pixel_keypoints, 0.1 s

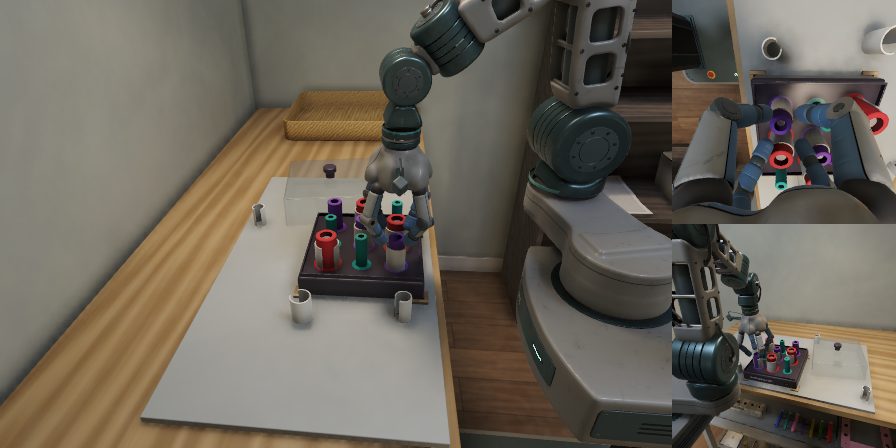R 103 9 783, 2 84 54, -62 -41 67, 47, tips 0 -32 157, 32 0 157, 0 34 158, -34 0 157. Base. Camera 552, -4 -85 -52

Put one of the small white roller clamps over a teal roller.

R545385508555489510531470505t500500500i500500501m500499500r501500500
